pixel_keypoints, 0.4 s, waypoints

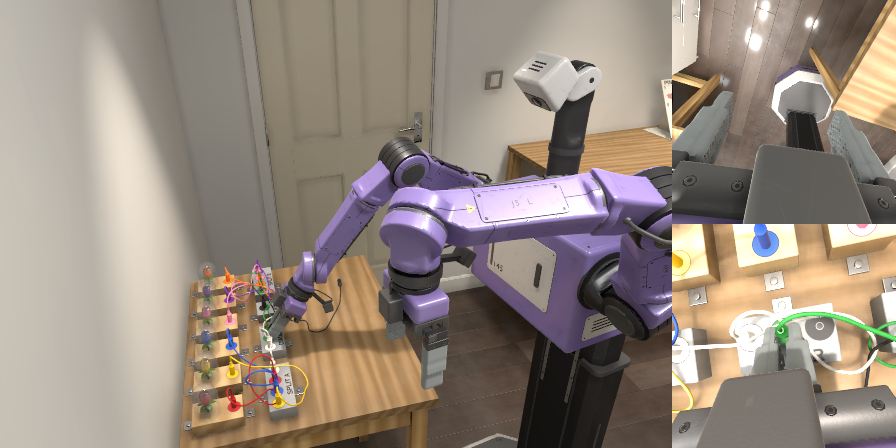R -162 273 1273, -52 80 29, -21 -45 87, 10. L 109 183 704, 5 88 47, -36 -42 83, 94. Base. Camera 882, -6 -88 -47

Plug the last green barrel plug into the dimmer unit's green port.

R460604500437665496436650503 L574588501555656501593733501
